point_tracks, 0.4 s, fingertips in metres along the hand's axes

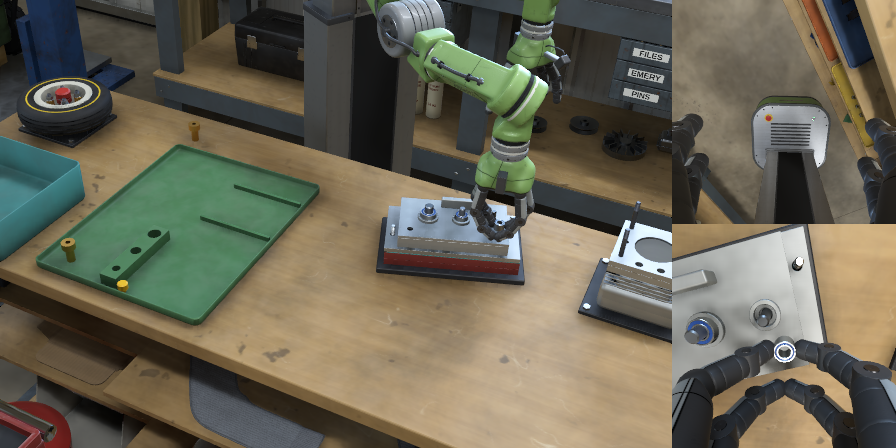R 274 6 1487, -1 80 59, 95 20 -26, 13, tips 19 -13 146, 18 15 146, -18 6 146, -18 -6 146. L 379 -244 1767, -2 80 60, -84 31 -44, 126, tips 18 74 147, 18 -74 147, -18 -74 147, -18 74 147. Base. Camera 984, 2 -80 -60
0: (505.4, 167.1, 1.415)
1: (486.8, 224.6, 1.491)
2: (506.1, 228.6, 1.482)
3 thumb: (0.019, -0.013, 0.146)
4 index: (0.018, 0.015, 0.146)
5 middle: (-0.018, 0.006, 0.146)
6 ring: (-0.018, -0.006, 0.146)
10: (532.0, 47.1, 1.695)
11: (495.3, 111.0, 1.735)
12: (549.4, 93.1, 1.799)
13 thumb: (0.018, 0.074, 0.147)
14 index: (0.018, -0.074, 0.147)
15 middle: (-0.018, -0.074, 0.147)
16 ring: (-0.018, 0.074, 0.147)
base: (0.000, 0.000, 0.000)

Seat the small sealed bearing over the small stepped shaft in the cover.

0: (505.7, 153.4, 1.409)
1: (490.8, 212.6, 1.483)
2: (502.5, 215.0, 1.478)
3 thumb: (0.019, -0.007, 0.143)
4 index: (0.018, 0.006, 0.142)
5 middle: (-0.018, -0.002, 0.142)
6 ring: (-0.018, 0.002, 0.142)
10: (532.0, 47.0, 1.695)
11: (495.3, 110.9, 1.735)
12: (549.4, 93.1, 1.799)
base: (0.000, 0.000, 0.001)
